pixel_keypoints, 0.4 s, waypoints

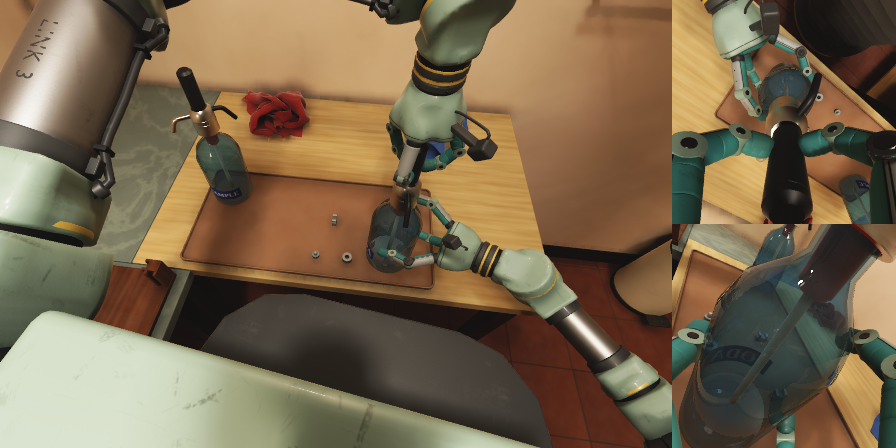R 132 3 646, -80 -36 48, 57 -70 43, 106, tips 0 -72 145, 49 28 148, -47 29 147. L 117 -83 494, 1 54 84, -48 74 -47, 21, tips 0 21 132, 15 -8 132, -14 -8 132. Base. Head 14 57. Camera 1469, 0 -54 -84

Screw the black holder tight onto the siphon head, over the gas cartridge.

R623537502551532506577474497t501543498i480473494m509474497 L594318498569423510583413486t500493496i488506492m511504493 B500500500
